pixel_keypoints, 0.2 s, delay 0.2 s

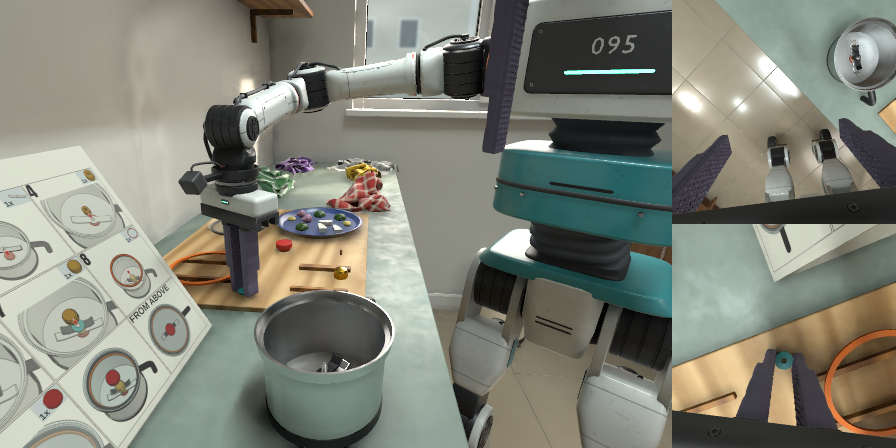R -154 103 623, -1 94 34, -82 -21 54, 20. L 184 -55 262, -1 94 33, -75 -23 62, 128. Base. Camera 334, 1 -94 -33

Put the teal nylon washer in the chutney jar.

R411456409425573416408564415 L806110500 B500500500
